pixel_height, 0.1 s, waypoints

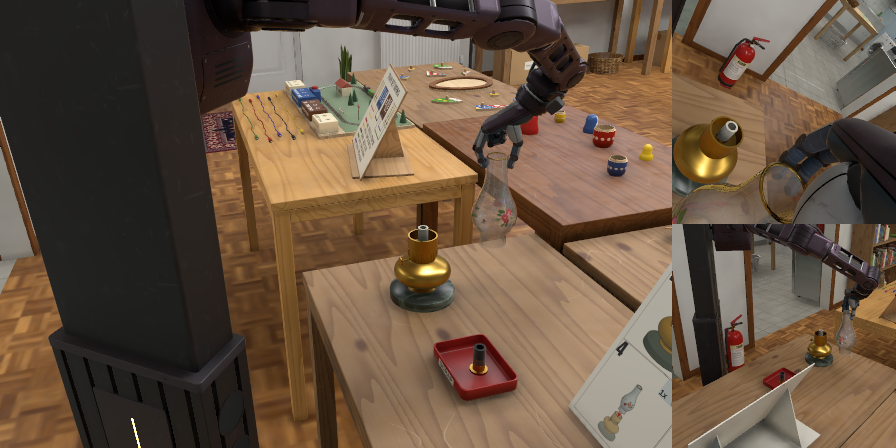R 285 408 1069, 1 100 1, -95 0 30, 32, tips 12 16 104, 20 63 105, 4 59 105, -8 34 48, -18 35 43. Base. Camera 684, -2 44 90, 100 5 0

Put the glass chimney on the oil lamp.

R479145313500451501485t504536486i498479494m500484493r500500500l500500500
